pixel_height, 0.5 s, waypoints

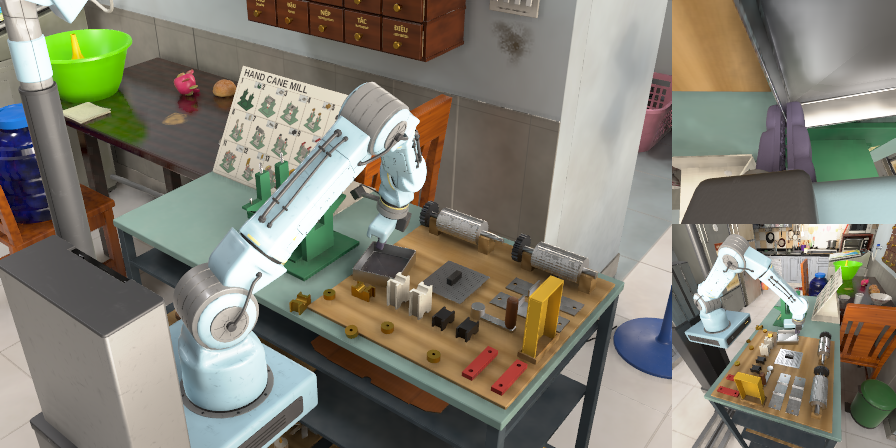R 77 915 1433, -22 97 11, -42 1 -91, 3. Base. Camera 955, -1 52 86, 100 3 0

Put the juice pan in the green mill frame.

R381234057500500499497
